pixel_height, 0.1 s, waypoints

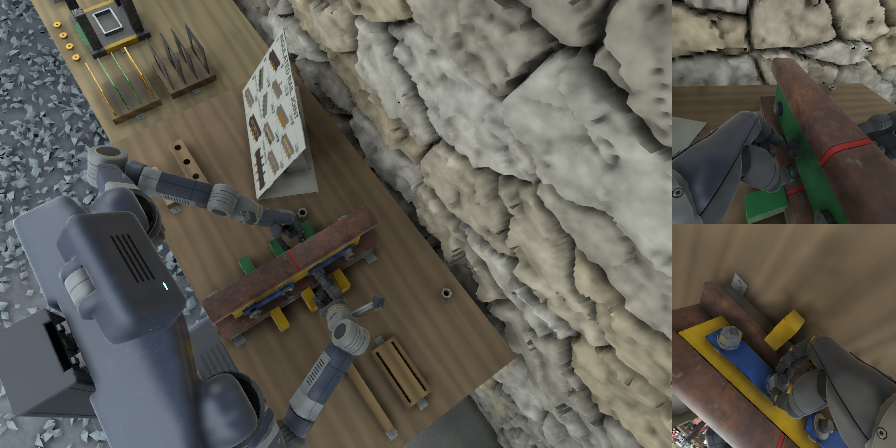R 37 1202 368, -52 12 84, 26 97 2, 22, tips 15 29 124, 23 66 125, 6 65 125, -10 41 65, -21 39 58. L -37 1198 454, 39 71 -58, -83 0 -56, 9, tips 15 -30 124, 15 -64 125, 6 -43 74, -10 -40 66, -21 -39 60. Base. Camera 1286, 6 91 40, 100 -7 0

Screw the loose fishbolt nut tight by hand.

R320276084496500507481t505540480i497477492m499479489r500500497l501501497 L294245088500501500499t500500501i501501500m500499499r500500500l500501499 B500500500
